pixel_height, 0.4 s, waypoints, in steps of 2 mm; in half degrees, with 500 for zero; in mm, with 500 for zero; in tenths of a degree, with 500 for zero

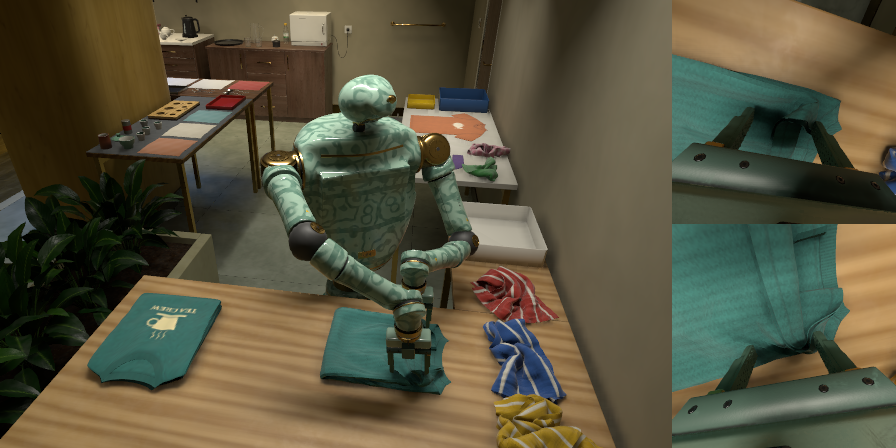R 192 951 850, 9 100 -2, 98 -9 -15, 80. L 225 951 1026, 5 100 0, 99 -5 -16, 80. Base. Camera 1801, 0 51 86, 100 0 0

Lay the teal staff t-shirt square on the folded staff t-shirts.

R450371425496500470500 L448325423495500471500 B500500500
